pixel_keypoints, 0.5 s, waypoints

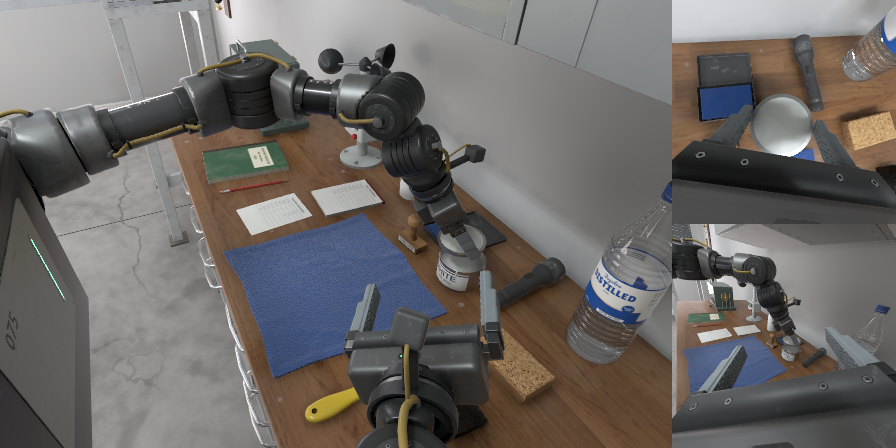R 95 71 464, 24 -55 80, 91 -16 -39, 110. L 230 19 798, 54 62 56, 9 62 -78, 85. Camera 622, 0 -78 -62

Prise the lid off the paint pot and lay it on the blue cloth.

R577745498 L491461505529556510521502504
